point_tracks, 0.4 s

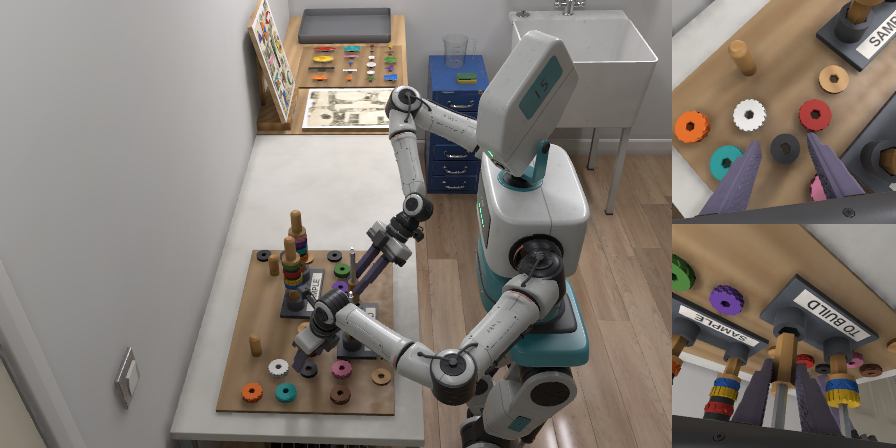R 49 157 1760, -61 77 21, 44 54 -71, 29. L -69 324 1654, -24 58 78, 67 -48 56, 60. Base. Camera 1335, -4 -78 -62
0: (382.9, 248.6, 1.735)
1: (349.7, 278.3, 1.777)
2: (358.5, 289.8, 1.742)
10: (317.6, 334.6, 1.560)
11: (318.1, 347.2, 1.676)
12: (295.0, 366.8, 1.631)
base: (0.000, 0.000, 0.000)

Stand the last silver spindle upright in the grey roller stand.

0: (382.8, 254.1, 1.747)
1: (352.4, 286.8, 1.779)
2: (355.9, 291.5, 1.764)
10: (317.6, 334.4, 1.560)
11: (318.1, 347.1, 1.676)
12: (295.1, 366.6, 1.631)
